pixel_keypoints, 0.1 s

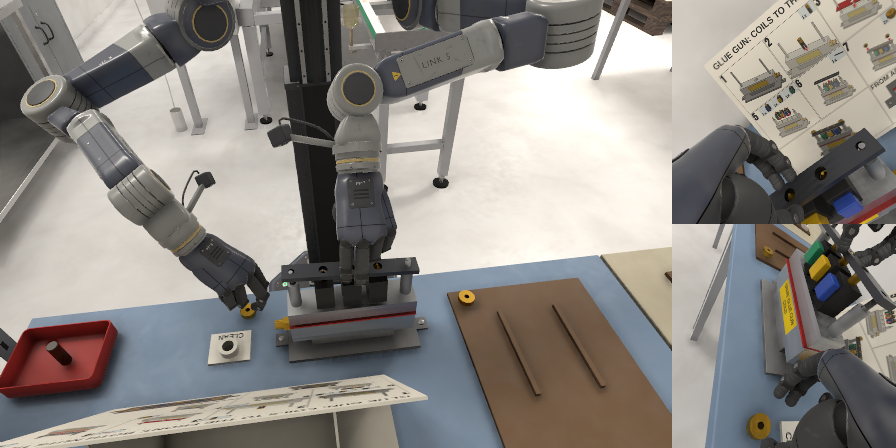R -161 125 714, 4 72 69, 93 23 -30, 39, tips 15 20 124, 23 74 126, 6 74 125, -10 40 66, -21 39 60. L 21 60 596, 1 75 66, -10 -66 75, 20, tips 15 -29 124, 23 -64 125, 6 -64 125, -10 -43 56, -22 -42 51. Base. Camera 1483, -4 -72 -69

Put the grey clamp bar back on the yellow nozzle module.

R391535500392598501424614499t500500500i500500500m500500500r500500500l500501499 L516470508513556497515575516t501476492i498513496m500510496r500500500l500500500 B500500500
